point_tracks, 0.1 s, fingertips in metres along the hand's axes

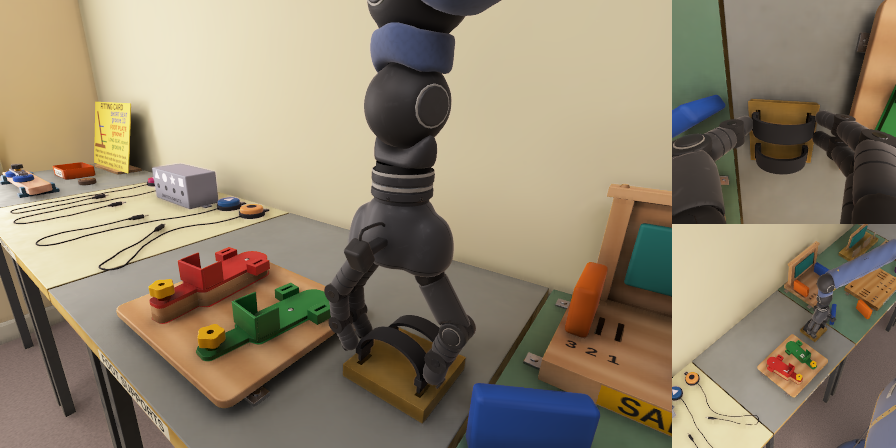R 65 140 428, 0 94 34, -76 -22 61, 81, tips 0 -52 177, 15 51 178, -15 51 178. Camera 1112, 0 -94 -34
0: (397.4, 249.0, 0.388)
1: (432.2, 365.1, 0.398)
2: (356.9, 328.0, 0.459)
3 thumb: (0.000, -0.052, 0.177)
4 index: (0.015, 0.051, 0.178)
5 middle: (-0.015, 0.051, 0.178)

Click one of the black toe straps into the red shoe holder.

0: (395.8, 220.4, 0.381)
1: (424.9, 336.4, 0.395)
2: (359.6, 307.5, 0.448)
3 thumb: (0.000, -0.047, 0.177)
4 index: (0.015, 0.046, 0.177)
5 middle: (-0.015, 0.048, 0.178)
